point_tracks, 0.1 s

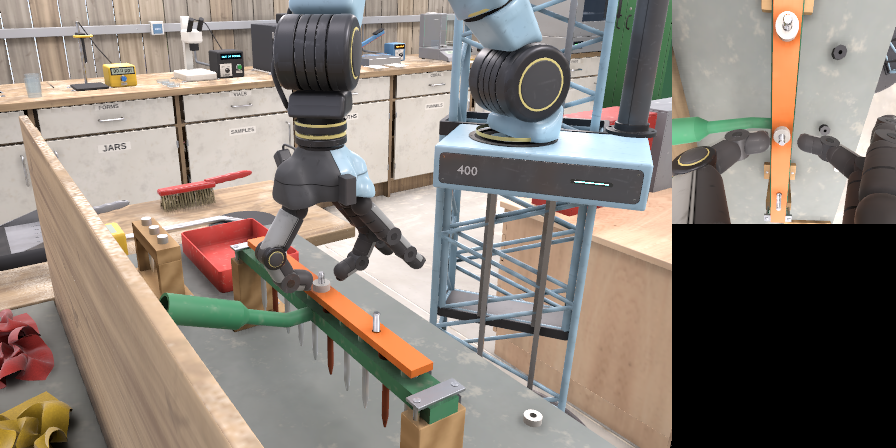R -15 72 755, 1 93 36, 85 -19 48, 32, tips 0 -29 158, 30 120 161, 0 27 160, -30 123 159. Camera 495, -1 -93 -36
0: (321.7, 189.3, 0.711)
1: (305.0, 285.3, 0.742)
2: (341.0, 275.3, 0.767)
3: (0.000, -0.029, 0.158)
4: (0.030, 0.120, 0.161)
5: (0.000, 0.027, 0.160)
6: (-0.030, 0.123, 0.159)

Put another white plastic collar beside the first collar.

0: (321.7, 189.5, 0.711)
1: (305.7, 285.3, 0.742)
2: (340.4, 275.7, 0.767)
3: (0.000, -0.027, 0.158)
4: (0.030, 0.125, 0.157)
5: (0.000, 0.026, 0.160)
6: (-0.030, 0.126, 0.156)
